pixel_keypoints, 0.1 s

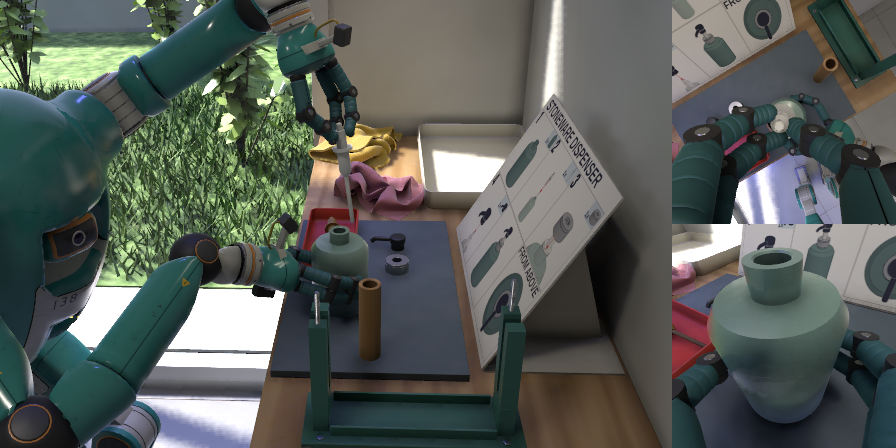R 3 76 1141, 81 12 57, 49 39 -78, 78, tips 0 -50 145, 12 45 146, -12 46 147. L -1 -130 1042, 37 90 23, -60 42 -69, 2, tips 0 10 145, 12 -14 147, -12 -4 145. Base. Camera 651, -2 -89 -45

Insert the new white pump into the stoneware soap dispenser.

R433565501488558496514594506t500531496i500476496m500476497 L469239499494366504502360501t500493497i500511496m500499501 B500500500
